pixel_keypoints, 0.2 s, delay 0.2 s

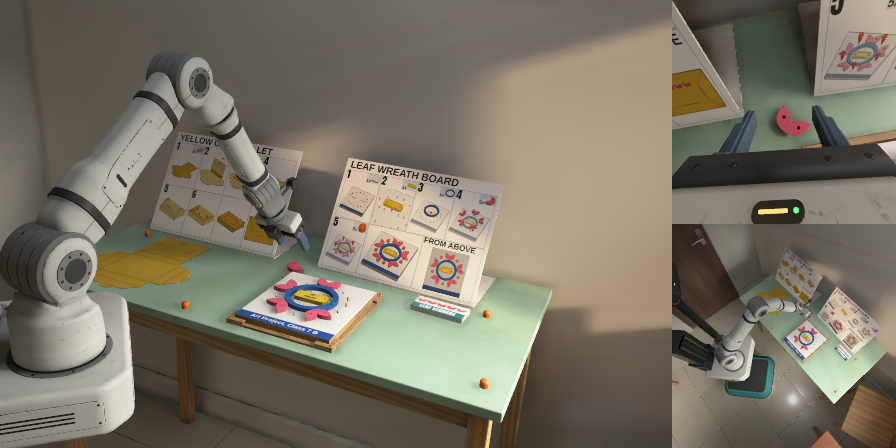R -112 48 1681, 27 58 77, 85 23 -47, 68. Camera 1488, 4 -94 -35

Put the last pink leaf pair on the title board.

R433480507446518504467532492
